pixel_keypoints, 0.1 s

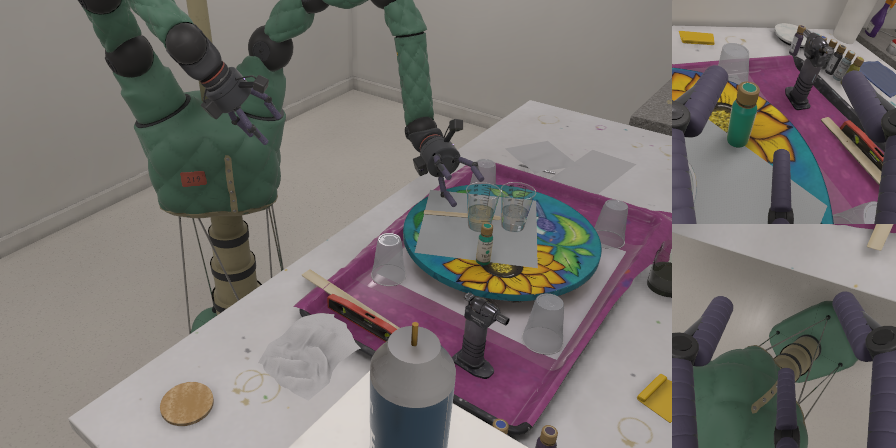R -157 -205 1355, 55 59 59, 11 65 -75, 73. L 277 -84 1384, 26 62 -74, -69 -41 -59, 82. Camera 1804, -3 -83 -56

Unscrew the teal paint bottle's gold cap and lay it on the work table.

R425280510452337504451362504 L598425489622454492636484501
